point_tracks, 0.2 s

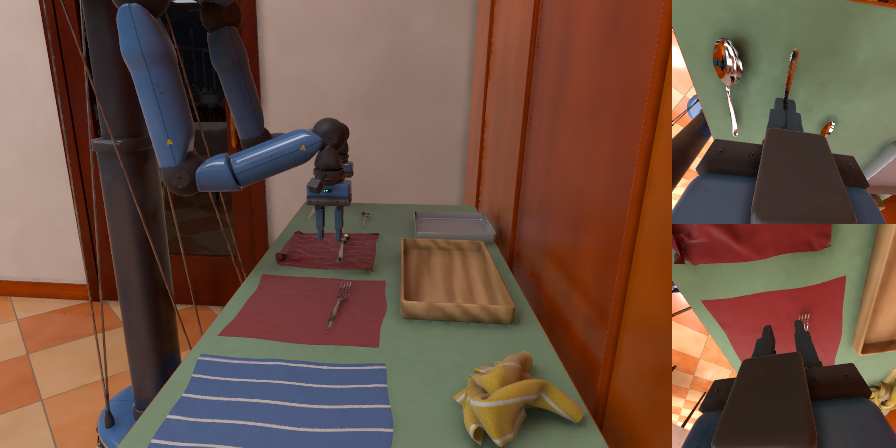R -14 24 1111, 1 96 29, 99 3 -13, 30. L 13 -100 1752, 1 96 29, 98 4 -19, 5. Base. Camera 468, -1 -96 -29
0: (328.3, 181.7, 1.076)
1: (317.9, 232.9, 1.115)
2: (339.7, 233.7, 1.108)
10: (338.1, 162.0, 1.717)
11: (341.9, 195.3, 1.749)
12: (335.1, 195.1, 1.754)
base: (0.000, 0.000, 0.000)

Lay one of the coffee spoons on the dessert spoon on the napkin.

0: (329.6, 181.6, 1.078)
1: (319.1, 232.8, 1.117)
2: (340.9, 233.5, 1.110)
10: (338.5, 160.7, 1.709)
11: (342.0, 194.3, 1.740)
12: (335.5, 193.9, 1.747)
